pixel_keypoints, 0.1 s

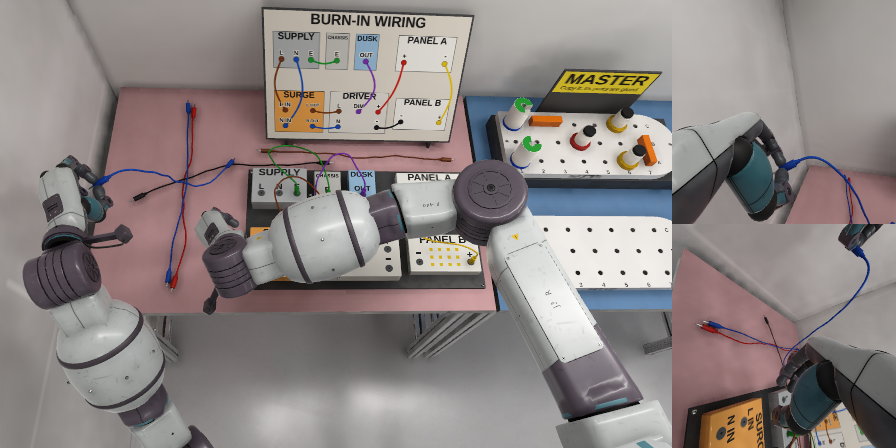R -216 25 1118, 27 4 96, -73 -64 24, 33, tips 21 31 153, 34 85 155, 9 85 155. L -451 -74 959, 2 -21 98, 57 81 16, 0, tips 24 -45 132, 27 -70 135, 9 -56 78. Base. Camera 1201, 7 -41 -91

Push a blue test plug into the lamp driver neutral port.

R373514502410528501390503502t500499500 L194432457243419460235400457t502490495i502510495m500500500 B500500500
